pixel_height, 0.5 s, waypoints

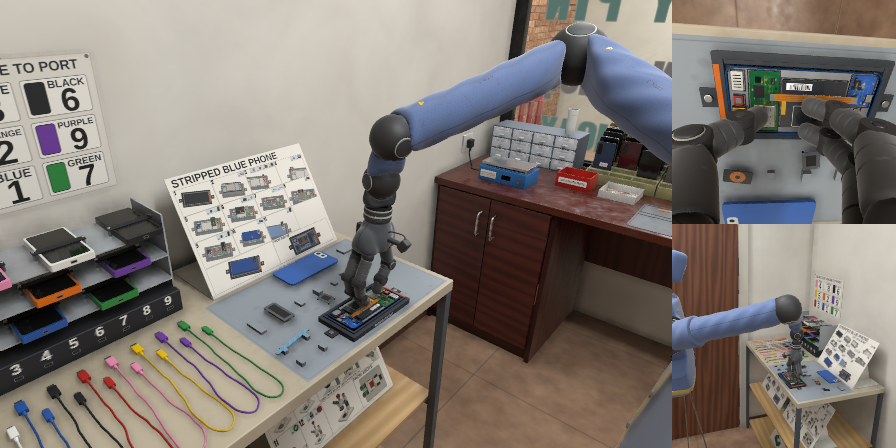R 71 594 911, -7 100 -2, -69 -6 -72, 33, tips 0 -29 176, 15 28 177, -15 27 178. Base. Camera 636, 0 42 91, 100 1 0

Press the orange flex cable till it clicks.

R368295026500500500501t500500501i500500501m500500500 B500500500
